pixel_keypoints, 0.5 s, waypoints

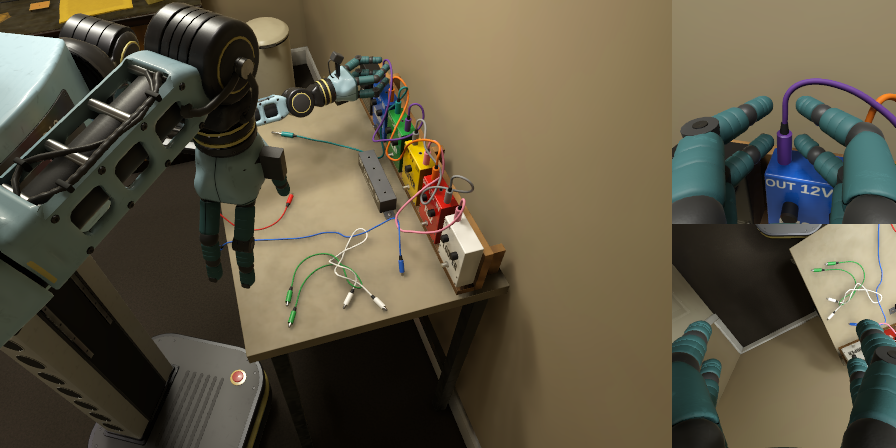R -97 2 570, 4 62 78, 23 -77 60, 112, tips 19 -66 131, 19 66 131, -19 66 131, -19 -66 131. L 107 -367 1198, 89 -39 23, 45 69 -56, 17, tips 19 17 131, 19 -17 131, -19 -17 131, -19 17 131. Base. Camera 888, -4 -62 -78

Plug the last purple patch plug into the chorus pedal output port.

R393385500 L500293497547273499540263496t500494500i500505500m500504500r500495500 B500500500
